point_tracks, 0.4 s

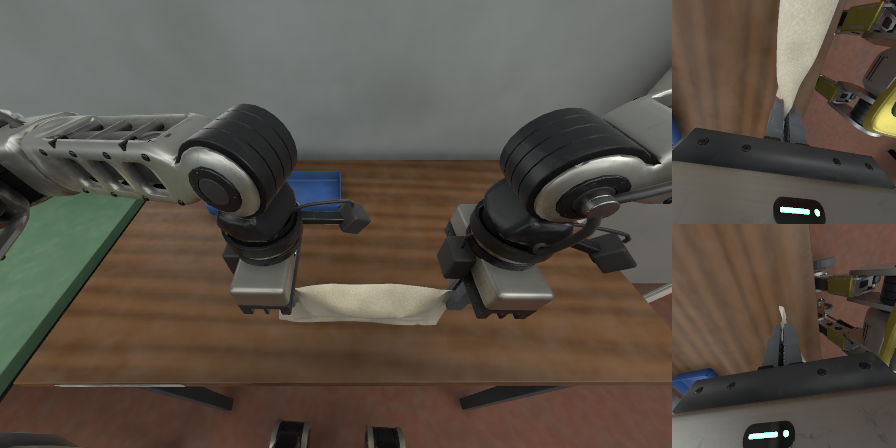R 158 98 328, 0 66 75, -1 75 -66, 3. L -65 95 329, 0 66 75, -2 75 -66, 4. Base. Head 3 49. Camera 1311, 0 -66 -75
0: (498.9, 242.4, 0.238)
1: (451.4, 288.7, 0.336)
2: (456.8, 305.4, 0.320)
10: (268.1, 238.5, 0.240)
11: (285.3, 302.5, 0.322)
12: (288.0, 285.8, 0.337)
base: (0.000, 0.000, 0.000)
head: (0.052, 0.849)

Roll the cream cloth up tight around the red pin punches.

0: (499.2, 242.1, 0.237)
1: (451.8, 289.6, 0.334)
2: (456.5, 303.9, 0.321)
10: (267.7, 238.2, 0.239)
11: (285.3, 301.0, 0.322)
12: (287.6, 286.9, 0.335)
